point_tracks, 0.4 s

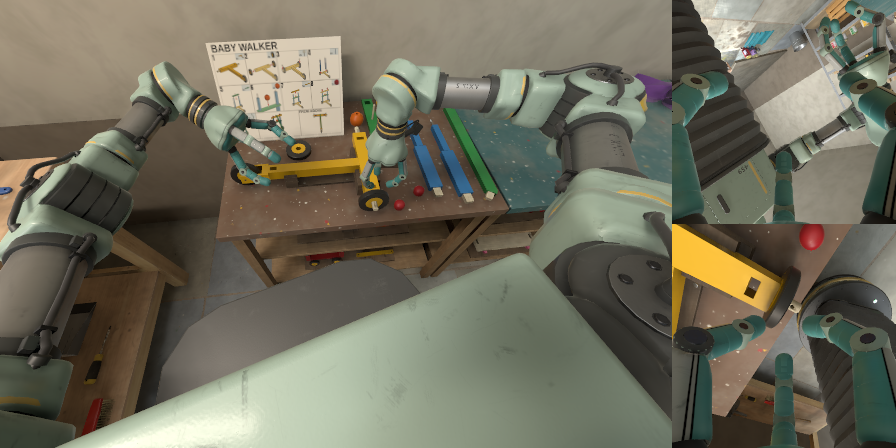R 112 -115 649, 0 51 86, 10 85 -51, 37, tips 0 -27 146, 23 13 147, -23 13 146. L -129 -139 543, 83 52 22, 39 -81 44, 105, tips 0 60 147, 52 -30 147, -52 -30 147. Base. Camera 648, 0 -51 -86
0: (386.7, 141.2, 0.546)
1: (376.3, 169.9, 0.664)
2: (380.6, 186.9, 0.634)
3: (0.000, -0.027, 0.146)
4: (0.023, 0.013, 0.147)
5: (-0.023, 0.013, 0.146)
10: (223.4, 124.9, 0.517)
11: (288.6, 139.3, 0.570)
12: (260.0, 179.7, 0.515)
13: (0.000, 0.060, 0.147)
14: (0.052, -0.030, 0.147)
15: (-0.052, -0.030, 0.147)
base: (0.000, 0.000, 0.000)

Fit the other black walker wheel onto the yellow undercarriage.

0: (387.0, 138.0, 0.539)
1: (376.5, 167.6, 0.657)
2: (380.9, 184.7, 0.627)
4: (0.023, 0.013, 0.146)
10: (223.5, 124.9, 0.517)
11: (288.7, 139.3, 0.571)
12: (260.1, 179.7, 0.515)
